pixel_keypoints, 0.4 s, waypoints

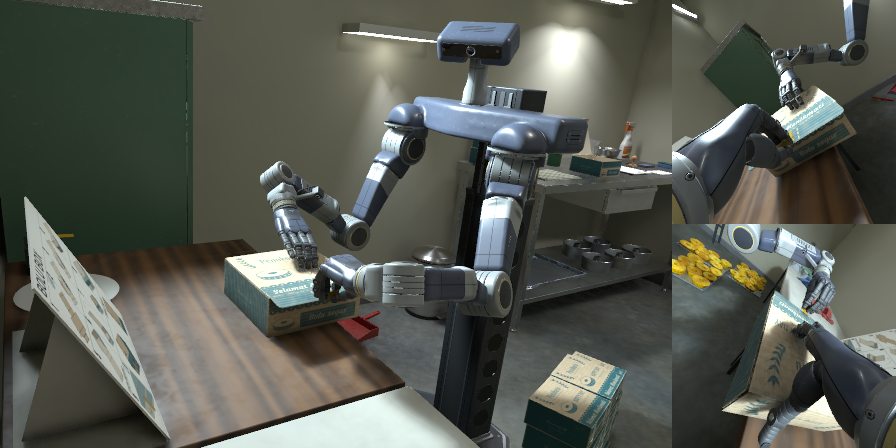R -87 99 1265, 1 100 9, 41 8 -91, 96, tips 15 -36 106, 21 130 107, 4 131 108, -13 131 105, -31 125 83. L -2 141 1043, -36 64 68, 41 76 -50, 0, tips 15 -42 124, 21 -53 125, 4 -54 125, -13 -49 122, -27 -50 110. Base. Camera 1358, 8 -95 -29

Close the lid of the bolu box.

R462487499455555501472568501t500500500i501500500m500493504r500500500l500500500 L521572504498625509494611508t500501500i500498500m501498500r500498500l500498500 B500500500
